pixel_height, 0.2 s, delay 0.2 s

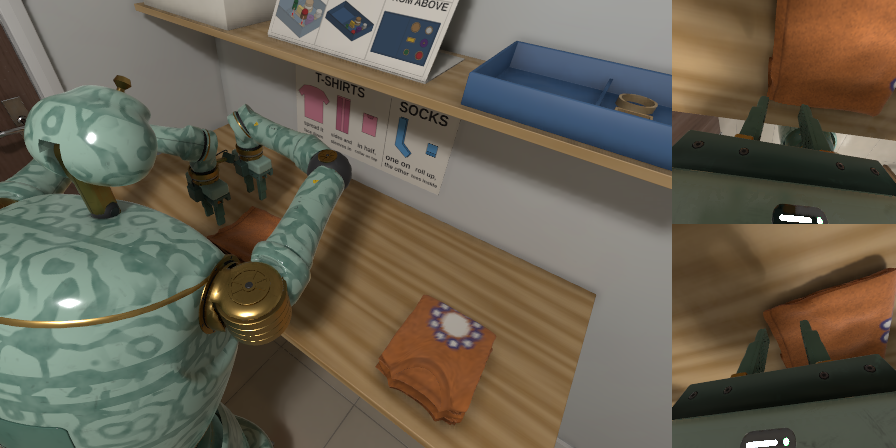R -198 636 821, 2 100 0, 76 -1 -65, 42. L -288 635 712, 0 100 0, 75 1 -66, 40. Base. Camera 732, 3 67 74, 100 -4 0

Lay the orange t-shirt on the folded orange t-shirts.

R259193096500499500500 L217217097500499500500 B500500500
